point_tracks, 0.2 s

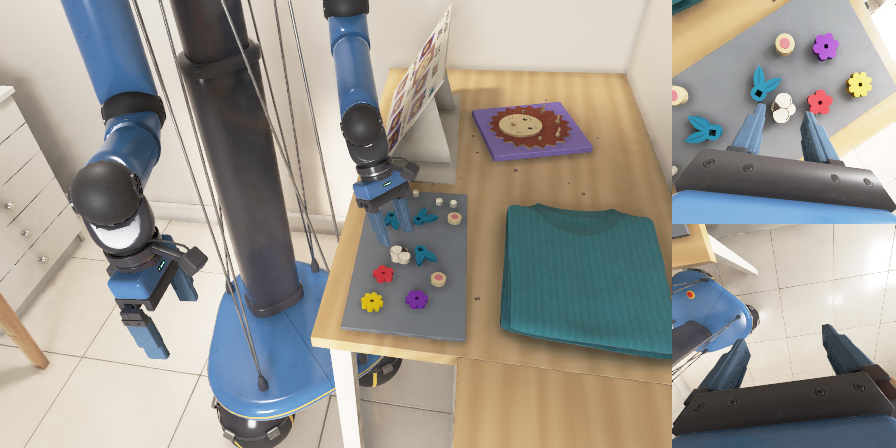R -231 137 758, 16 77 61, -18 63 -75, 94. L 116 17 1058, 31 89 35, -81 43 -39, 47. Base. Camera 794, -8 -74 -67
0: (139.3, 257.3, 0.685)
1: (187.0, 290.4, 0.801)
2: (154.1, 352.7, 0.716)
10: (376.7, 175.7, 1.017)
11: (380.6, 239.1, 1.045)
12: (406.8, 224.1, 1.071)
base: (0.000, 0.000, 0.000)

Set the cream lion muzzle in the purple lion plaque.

0: (139.3, 257.8, 0.685)
1: (187.1, 290.7, 0.801)
2: (154.1, 353.2, 0.715)
10: (377.0, 175.9, 1.016)
11: (381.3, 239.3, 1.044)
12: (406.5, 223.9, 1.073)
